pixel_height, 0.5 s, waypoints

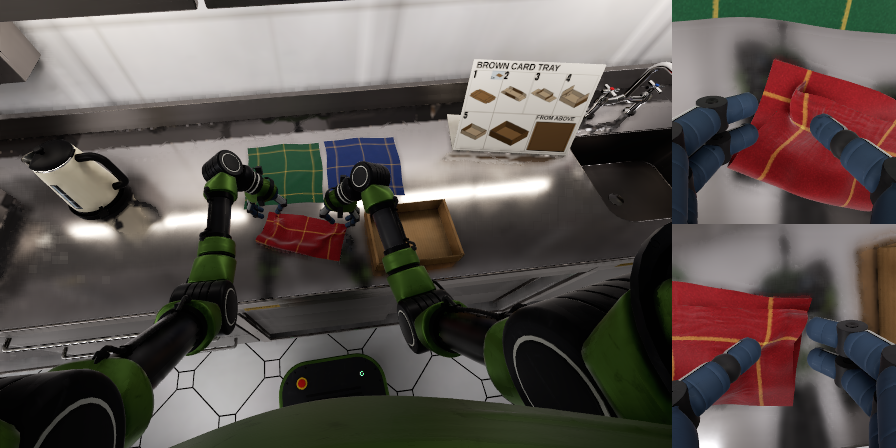R 13 811 458, 0 100 3, 100 0 -2, 30, tips 0 -24 145, 12 23 146, -12 23 146. L -208 811 492, 0 100 3, 99 0 11, 35, tips 0 27 146, 12 -25 146, -12 -25 147. Base. Camera 873, 0 88 48, 100 0 0

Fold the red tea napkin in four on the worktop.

R339211104500500500499t500499500i500500500m500501500 L265202104500500500501t500501500i500500500m500499500 B500500500
